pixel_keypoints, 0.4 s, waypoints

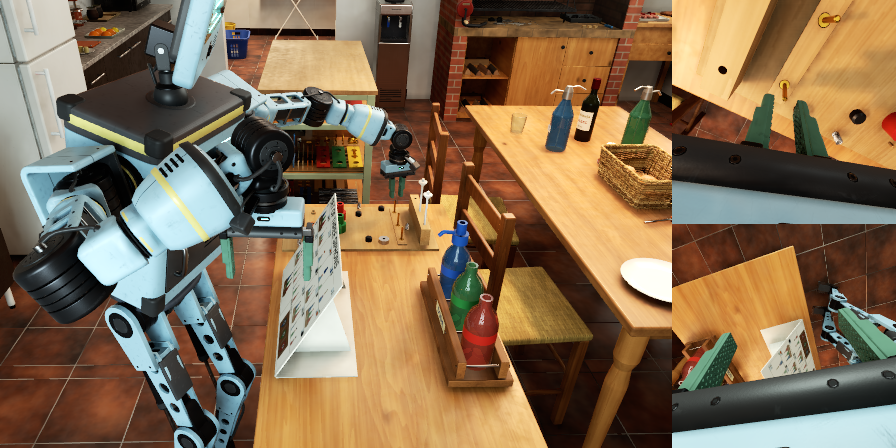R -106 73 856, -2 87 50, -100 -3 2, 110. L 209 -105 1877, -1 87 49, -94 15 -29, 22. Base. Camera 941, 2 -86 -50

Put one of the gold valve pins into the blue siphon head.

R428466500473568499392565499 L560408502552457502563455502 B500500500
